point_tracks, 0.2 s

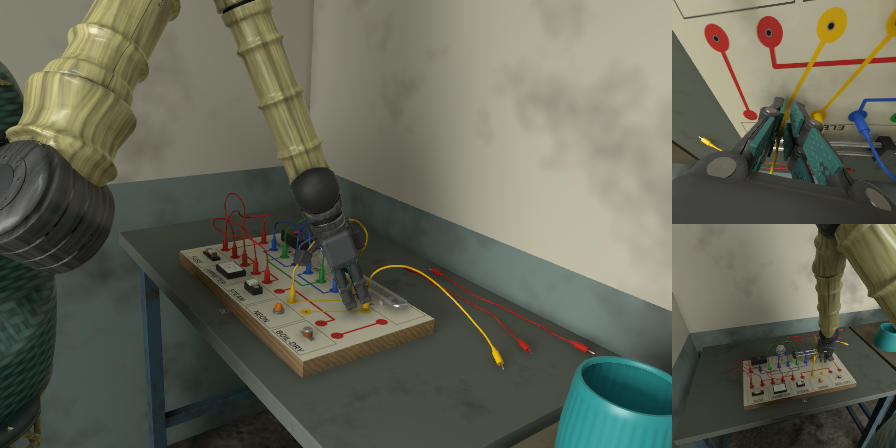R 37 137 1138, 32 87 39, -23 -32 92, 11. Base. Camera 566, 5 -94 -33
0: (334.2, 240.9, 1.092)
1: (356.1, 297.6, 1.124)
2: (352.0, 290.8, 1.152)
base: (0.000, 0.000, 0.000)

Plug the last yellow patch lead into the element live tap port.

0: (334.2, 244.0, 1.094)
1: (355.3, 299.4, 1.131)
2: (352.6, 294.9, 1.149)
